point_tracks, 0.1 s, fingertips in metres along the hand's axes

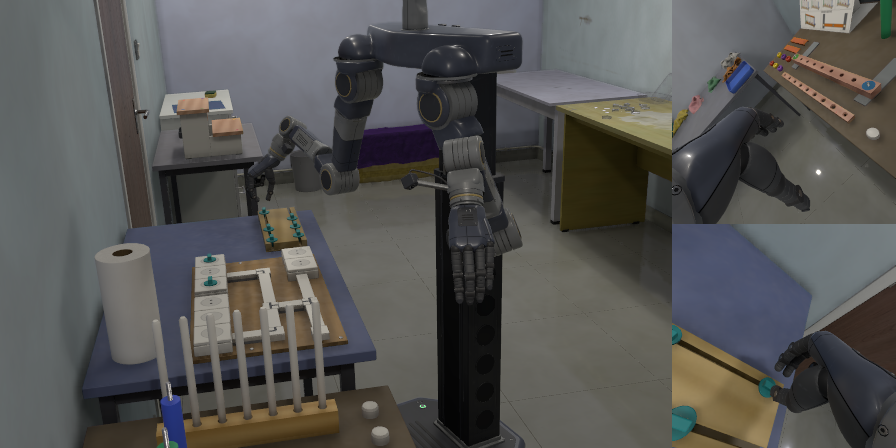R -234 -86 2410, 6 95 31, -99 9 -10, 19, tips 15 30 125, 24 64 125, 6 64 126, -10 40 66, -22 39 60. L 224 106 1361, 6 95 32, 8 -33 94, 96, tips 15 12 123, 21 -106 124, 4 -106 125, -13 -107 122, -28 -104 102. Base. Camera 772, -6 -94 -33
0: (258.1, 159.3, 2.372)
1: (267.5, 195.5, 2.412)
2: (255.3, 196.6, 2.408)
3 thumb: (0.015, 0.030, 0.125)
4 index: (0.024, 0.064, 0.125)
5 middle: (0.006, 0.064, 0.126)
6 ring: (-0.010, 0.040, 0.066)
7 little: (-0.022, 0.039, 0.060)
10: (459.6, 218.8, 1.322)
11: (457.4, 269.8, 1.416)
12: (462.4, 295.6, 1.306)
13 thumb: (0.015, 0.012, 0.123)
14 index: (0.021, -0.106, 0.124)
15 middle: (0.004, -0.106, 0.125)
16 ring: (-0.013, -0.107, 0.122)
17 little: (-0.028, -0.104, 0.102)
base: (0.000, 0.000, 0.000)

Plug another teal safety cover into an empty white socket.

0: (258.4, 161.0, 2.378)
1: (268.0, 197.0, 2.419)
2: (255.8, 198.1, 2.415)
5 middle: (0.006, 0.064, 0.125)
7 little: (-0.021, 0.039, 0.060)
10: (459.5, 219.0, 1.322)
11: (457.4, 269.9, 1.415)
12: (462.4, 295.8, 1.306)
